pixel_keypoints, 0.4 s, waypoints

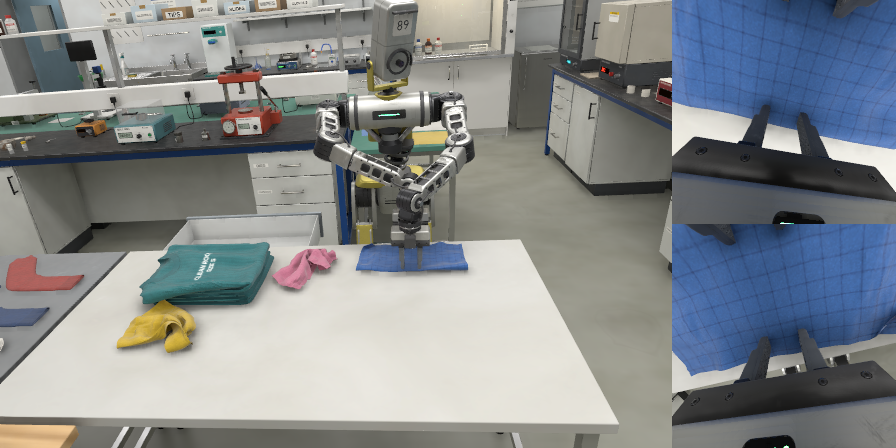R 244 69 1583, 8 92 37, -98 1 18, 40. L 227 122 1474, 8 90 42, 98 -1 -17, 39. Base. Camera 1571, -8 -90 -42

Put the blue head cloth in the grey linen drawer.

R573481501 L573506501 B500500500
